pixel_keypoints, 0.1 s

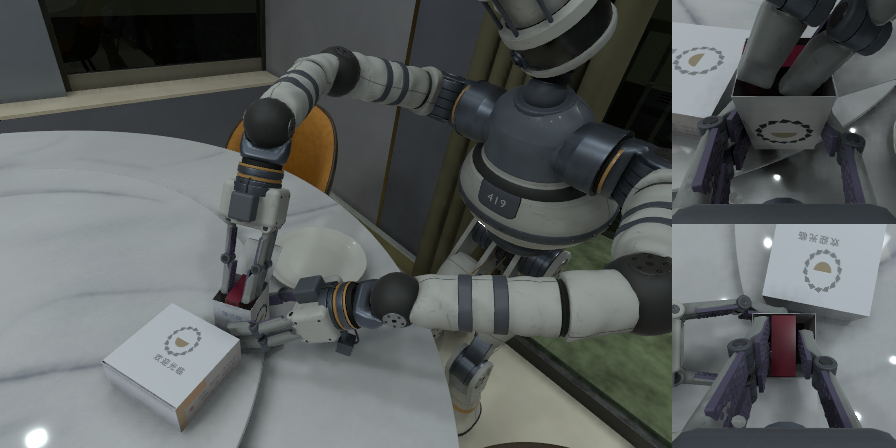R -137 87 581, -20 97 15, -95 -23 19, 27. L -123 141 611, -87 20 45, 29 -54 79, 60. Camera 518, 9 -81 -58

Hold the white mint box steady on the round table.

R419475509 L486624501429611498408665504
